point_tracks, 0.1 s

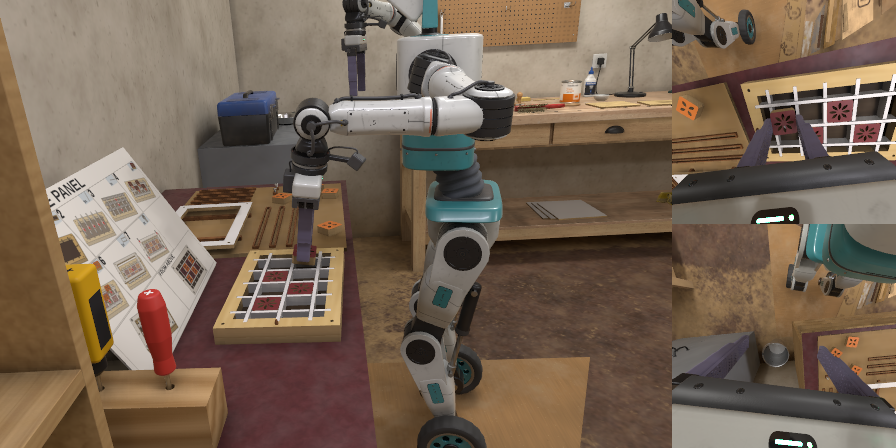R 71 -436 1637, 5 94 35, -23 35 -91, 128. L -61 46 985, -8 87 48, -3 48 -88, 43. Base. Camera 450, -5 -94 -35
0: (355.4, 49.6, 1.595)
1: (361.0, 86.2, 1.704)
2: (352.2, 91.3, 1.570)
10: (307.0, 191.3, 0.927)
11: (302.2, 255.5, 0.957)
12: (304.9, 238.5, 1.013)
base: (0.000, 0.000, 0.000)

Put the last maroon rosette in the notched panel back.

0: (355.4, 49.6, 1.595)
1: (361.0, 86.3, 1.704)
2: (352.2, 91.3, 1.570)
10: (306.9, 193.2, 0.929)
11: (302.3, 255.8, 0.963)
12: (304.7, 241.4, 1.010)
